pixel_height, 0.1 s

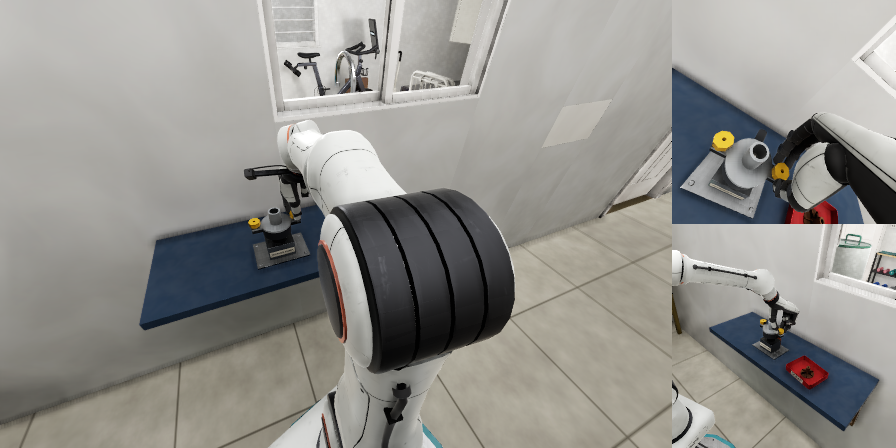R -125 469 625, 0 100 0, -28 0 96, 22, tips 16 44 176, 34 86 178, 10 89 178, -14 58 82, -31 58 74. Base. Camera 613, 0 64 77, 100 0 0

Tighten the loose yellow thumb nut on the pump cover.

R293210146500524500485t512537486i496483494m498480491r500501499l500500499
